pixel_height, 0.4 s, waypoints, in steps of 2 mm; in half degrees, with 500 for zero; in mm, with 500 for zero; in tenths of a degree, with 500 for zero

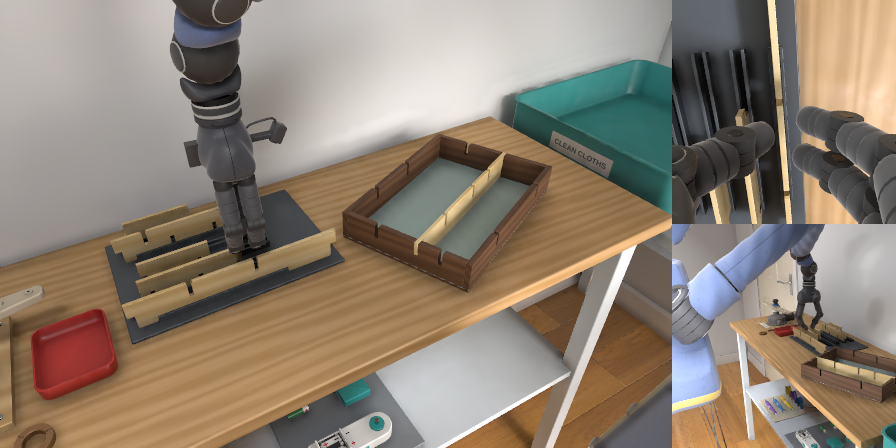R -157 461 591, 1 100 -4, 35 -4 -93, 14, tips 0 -19 177, 15 18 179, -15 17 178. Base. Camera 1425, -2 61 79, 100 4 0

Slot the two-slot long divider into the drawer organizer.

R231241475500485501500t500500500i500500500m500500500 B500500500
